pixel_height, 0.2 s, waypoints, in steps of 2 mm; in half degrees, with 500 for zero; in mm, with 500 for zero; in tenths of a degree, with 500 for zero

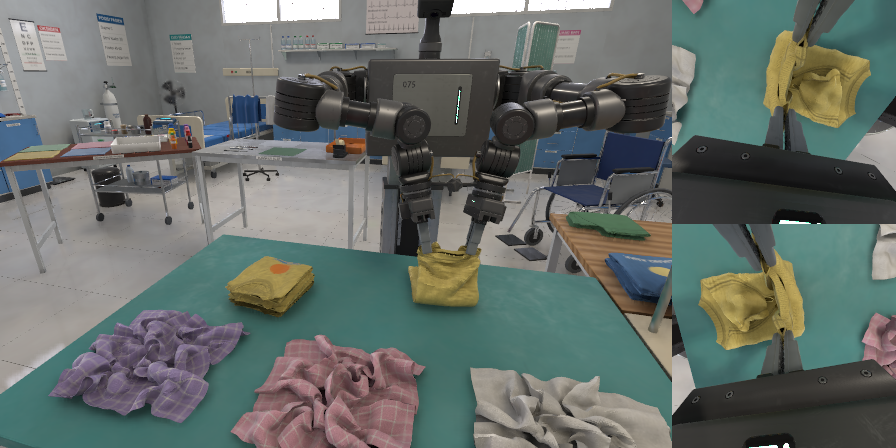R 207 372 782, 20 96 -21, -8 -20 -98, 4. L 308 372 775, -22 96 -19, 4 20 98, 5. Base. Camera 1277, 0 37 93, 100 0 0

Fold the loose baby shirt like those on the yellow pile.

R424246448494501501496 L467248448494499501502 B500500500
